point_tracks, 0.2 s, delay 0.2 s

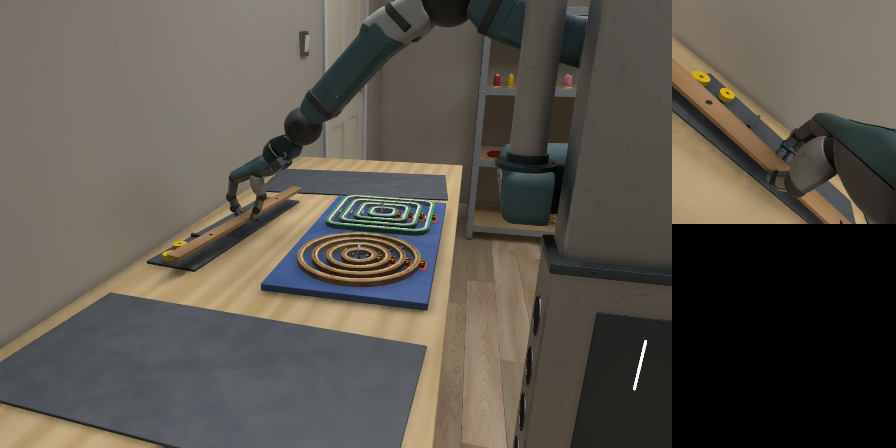R -197 -24 1106, -10 92 37, -93 -22 30, 20, tips 16 28 124, 20 63 125, 5 63 125. Base. Camera 400, 0 -94 -34
0: (246.9, 158.5, 1.062)
1: (252.8, 213.9, 1.101)
2: (236.8, 209.9, 1.112)
3: (0.016, 0.028, 0.124)
4: (0.020, 0.063, 0.125)
5: (0.005, 0.063, 0.125)
base: (0.000, 0.000, 0.000)

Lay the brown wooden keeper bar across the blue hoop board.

0: (253.6, 152.5, 1.041)
1: (261.9, 208.8, 1.077)
2: (251.4, 207.5, 1.085)
3: (0.018, 0.055, 0.114)
4: (0.020, 0.046, 0.119)
5: (0.004, 0.054, 0.121)
